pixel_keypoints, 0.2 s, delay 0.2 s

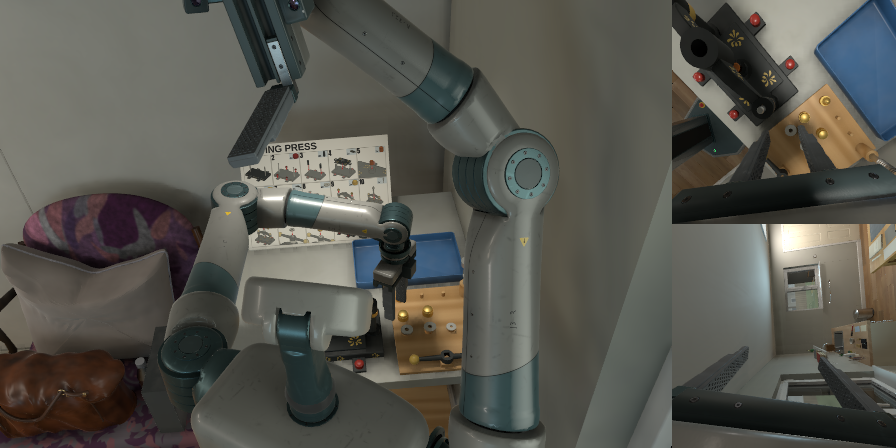R -90 -111 464, -16 60 -79, 29 79 54, 128. L 141 194 1506, 7 75 65, 49 -60 64, 52. Base. Camera 2119, -7 -75 -66

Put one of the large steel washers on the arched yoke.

R419189501334130501414399500 L570597529577632526561661530 B500500500
